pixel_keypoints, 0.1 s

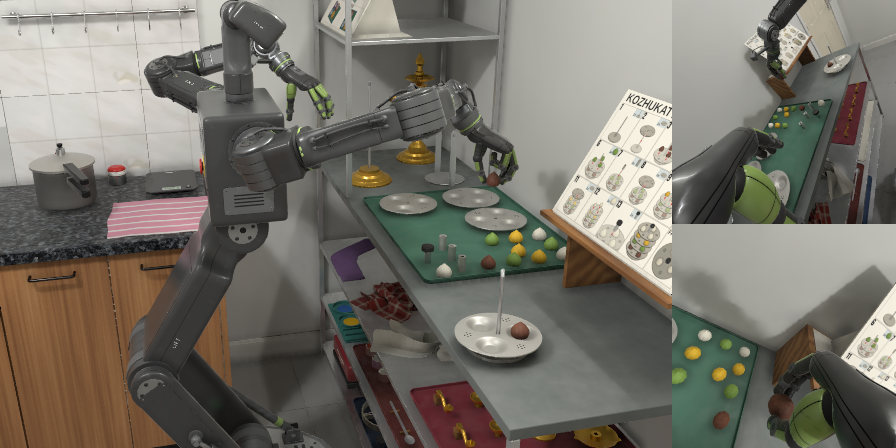R 367 -107 1746, 4 93 37, 100 -2 -7, 24, tips 15 25 124, 24 63 125, 7 65 125, -10 43 56, -22 42 51. L -79 -295 2045, 15 95 29, -85 -3 53, 96, tips 15 12 123, 21 -106 124, 4 -106 125, -13 -107 122, -28 -104 102. Base. Camera 800, -1 -93 -37

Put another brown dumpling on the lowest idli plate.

R659356487650432488663432486t501508498i499496499m500495498r500500500l500500500 L463272500453339500488336500 B500500500
